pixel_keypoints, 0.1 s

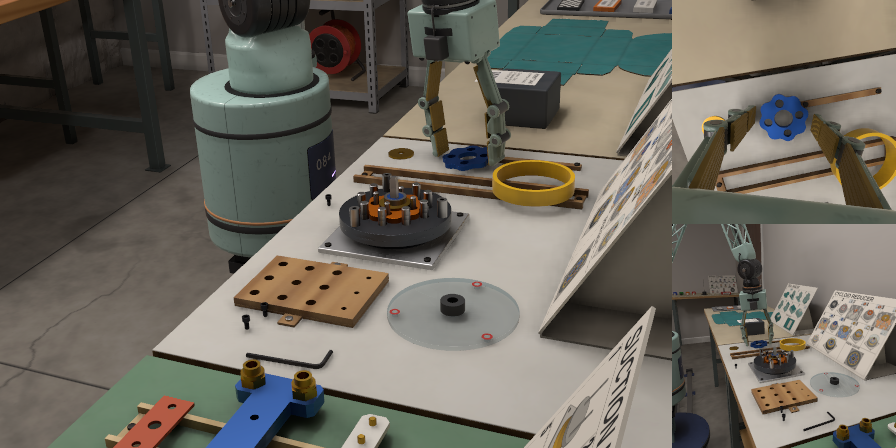R 220 -131 1536, 17 89 43, 74 18 -65, 100. Base. Camera 1413, -6 -90 -43

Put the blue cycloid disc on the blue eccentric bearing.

R621281500609378492649388509 B500500500
